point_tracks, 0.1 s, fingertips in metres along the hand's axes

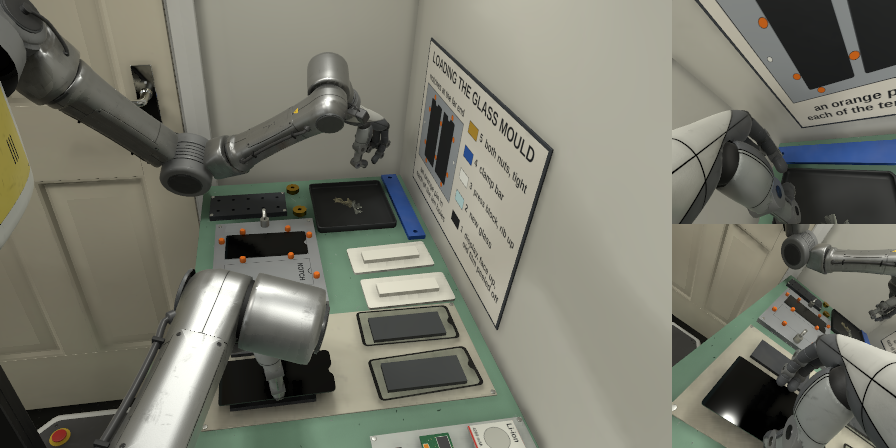R -86 200 694, -2 82 57, -15 -57 81, 54, tips 13 15 134, 25 84 135, 7 87 136, -11 45 61. L 70 -130 1082, -2 81 58, -72 39 -57, 5, tips 17 -35 122, 19 -66 124, 7 -46 80, -11 -43 71. Base. Camera 611, 2 -81 -58
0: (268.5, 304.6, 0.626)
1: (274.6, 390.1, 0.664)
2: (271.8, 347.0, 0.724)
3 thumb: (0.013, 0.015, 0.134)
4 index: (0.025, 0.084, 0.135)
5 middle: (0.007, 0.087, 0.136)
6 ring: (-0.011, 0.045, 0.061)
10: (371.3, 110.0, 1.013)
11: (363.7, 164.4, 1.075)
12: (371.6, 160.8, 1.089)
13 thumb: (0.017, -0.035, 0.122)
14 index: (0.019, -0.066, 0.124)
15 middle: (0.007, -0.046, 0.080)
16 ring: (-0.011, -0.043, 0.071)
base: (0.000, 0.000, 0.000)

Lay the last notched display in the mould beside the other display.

0: (266.5, 272.9, 0.629)
1: (272.2, 355.5, 0.673)
2: (270.1, 323.1, 0.721)
3 thumb: (0.013, 0.024, 0.133)
4 index: (0.025, 0.082, 0.135)
5 middle: (0.007, 0.082, 0.135)
10: (371.2, 109.9, 1.013)
11: (363.6, 164.4, 1.075)
12: (371.5, 160.8, 1.089)
15 middle: (0.007, -0.047, 0.080)
16 ring: (-0.011, -0.043, 0.070)
